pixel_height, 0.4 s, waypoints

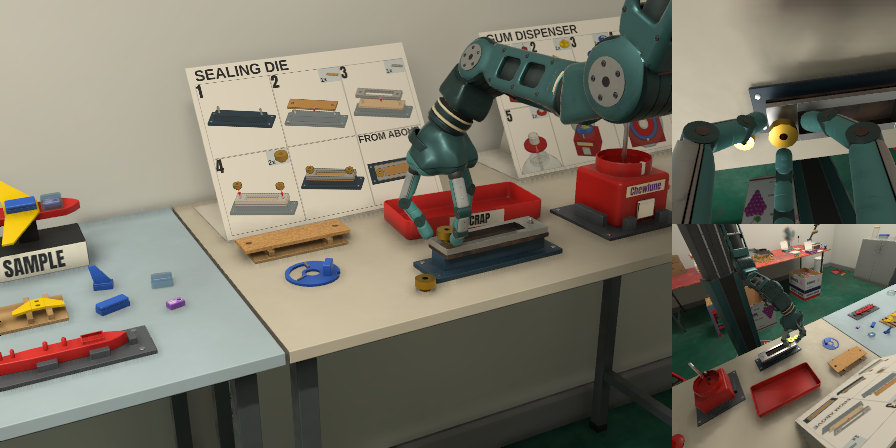R 145 450 1104, 7 100 -2, 98 -8 -21, 40, tips 0 -29 153, 24 14 152, -25 14 152. Base. Camera 517, -1 37 93, 100 4 0

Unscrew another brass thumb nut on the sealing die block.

R446228066501556501499t500499500i500500500m500500500
